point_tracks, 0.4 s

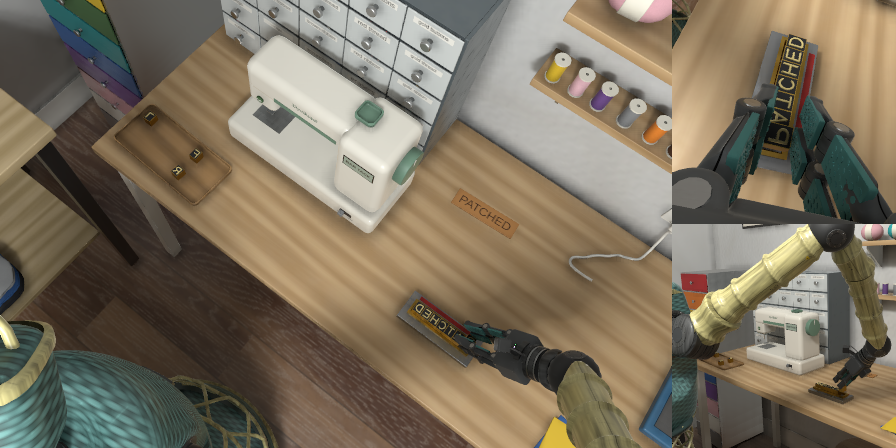R 274 232 1224, -58 -13 81, 61 -72 33, 23. Camera 1286, 6 -37 -93
0: (520.0, 356.0, 1.128)
1: (465.2, 346.2, 1.217)
2: (476.7, 329.6, 1.231)

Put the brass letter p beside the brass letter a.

0: (517.6, 356.8, 1.138)
1: (464.6, 345.2, 1.229)
2: (473.8, 332.1, 1.240)
